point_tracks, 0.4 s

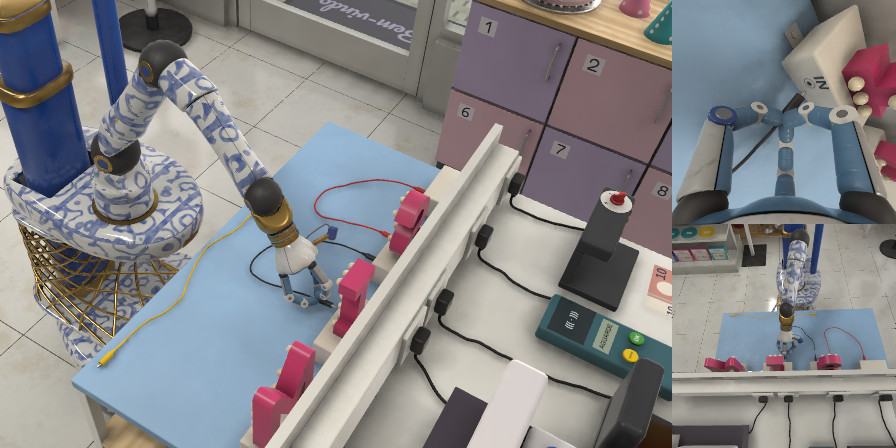R -36 157 1497, 42 84 35, -19 45 -87, 1, tips 0 -9 133, 6 3 129, -6 6 134. Base. Camera 1225, 8 -69 -72
0: (292.0, 251.3, 1.455)
1: (318.8, 296.6, 1.505)
2: (316.7, 302.1, 1.488)
3: (0.000, -0.009, 0.133)
4: (0.006, 0.003, 0.129)
5: (-0.006, 0.006, 0.134)
base: (0.000, 0.000, 0.000)

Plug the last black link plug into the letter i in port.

0: (294.6, 251.7, 1.454)
1: (320.3, 297.4, 1.505)
2: (318.2, 302.8, 1.487)
3: (0.000, -0.002, 0.127)
4: (0.001, 0.000, 0.126)
5: (0.005, -0.003, 0.124)
